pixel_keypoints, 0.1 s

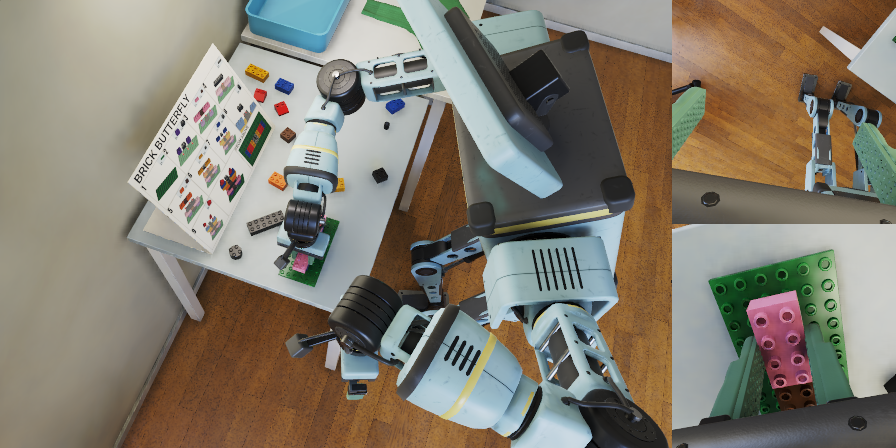R -79 79 1339, -5 44 89, -94 -31 10, 30. L 25 200 848, -5 45 89, -3 -90 44, 110. Base. Camera 2023, 5 -45 -89

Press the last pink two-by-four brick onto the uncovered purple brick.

R466518508474552507460545507 L521661501514631501516757501 B500500500
